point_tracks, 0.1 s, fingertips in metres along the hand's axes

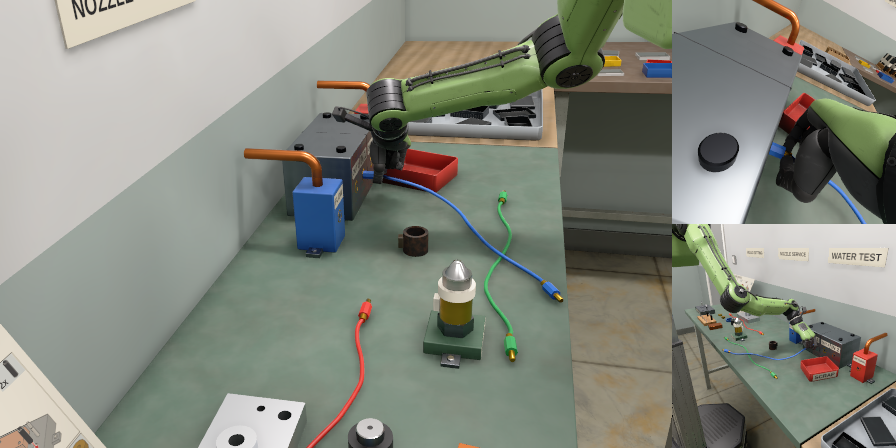R 83 -82 1294, -11 85 52, 32 -47 82, 0, tips 15 38 105, 18 56 109, 6 45 62, -10 44 55. Base. Camera 1417, -5 -89 -45
0: (387.7, 122.4, 1.231)
1: (376.8, 182.3, 1.285)
2: (379.6, 178.0, 1.302)
3 thumb: (0.015, 0.038, 0.105)
4 index: (0.018, 0.056, 0.109)
5 middle: (0.006, 0.045, 0.062)
6 ring: (-0.010, 0.044, 0.055)
base: (0.000, 0.000, 0.000)

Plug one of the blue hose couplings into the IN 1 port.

0: (381.0, 120.2, 1.233)
1: (369.8, 180.0, 1.287)
2: (372.5, 175.7, 1.303)
3 thumb: (0.019, 0.053, 0.097)
4 index: (0.023, 0.038, 0.097)
5 middle: (0.006, 0.045, 0.063)
